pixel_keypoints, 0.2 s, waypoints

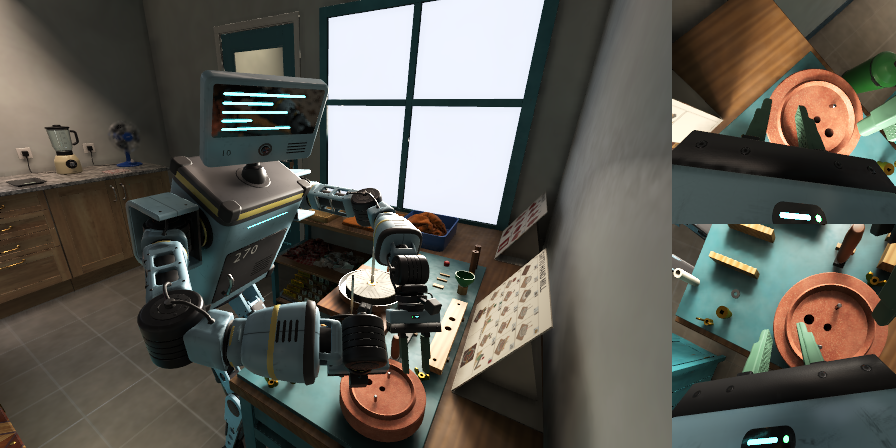R 35 313 652, -4 60 80, 100 -1 6, 35. L 174 310 665, 2 98 -19, -100 1 -6, 33. Base. Camera 651, 1 -94 -35

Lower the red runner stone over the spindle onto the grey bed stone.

R521695500 L574626500 B500500500
